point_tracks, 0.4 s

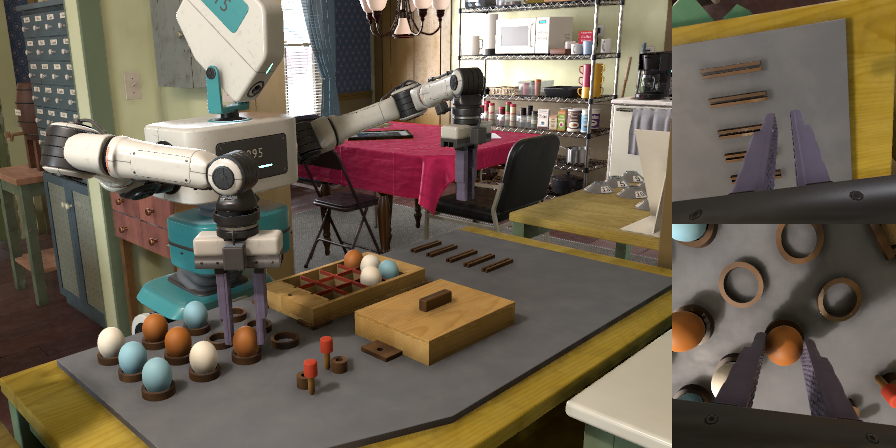R -142 175 1061, 3 97 26, 100 -2 -6, 39. L 303 -69 1576, 4 96 26, 74 -20 64, 16. Base. Camera 494, -3 -96 -26
0: (239.2, 261.7, 1.030)
1: (226.0, 334.4, 1.062)
2: (263.2, 334.1, 1.059)
10: (465.3, 142.3, 1.544)
11: (469.3, 192.1, 1.587)
12: (459.8, 194.8, 1.564)
base: (0.000, 0.000, 0.000)

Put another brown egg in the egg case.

0: (240.1, 224.7, 1.022)
1: (227.7, 299.1, 1.055)
2: (263.4, 298.6, 1.051)
10: (465.4, 142.3, 1.544)
11: (469.3, 192.1, 1.587)
12: (459.8, 194.8, 1.564)
